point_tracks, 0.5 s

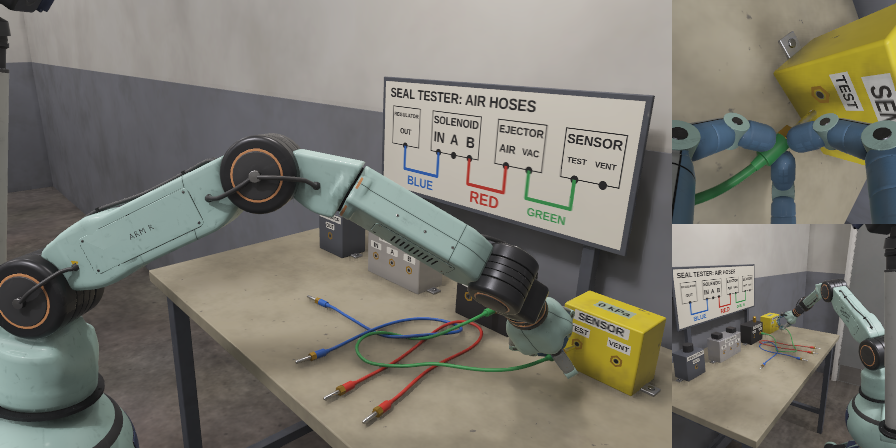R 360 208 888, 55 54 64, 81 -18 -56, 11, tips 0 -15 132, 11 5 132, -12 6 132. Base. Camera 1388, 0 -95 -32
0: (533.5, 319.9, 0.811)
1: (547.3, 352.0, 0.896)
2: (567.4, 351.1, 0.879)
3: (0.000, -0.015, 0.132)
4: (0.011, 0.005, 0.132)
5: (-0.012, 0.006, 0.132)
base: (0.000, 0.000, 0.000)

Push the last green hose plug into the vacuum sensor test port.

0: (543.5, 322.0, 0.811)
1: (553.7, 351.7, 0.899)
2: (566.6, 350.4, 0.890)
3: (0.000, -0.009, 0.128)
4: (0.010, 0.004, 0.132)
5: (-0.006, 0.000, 0.127)
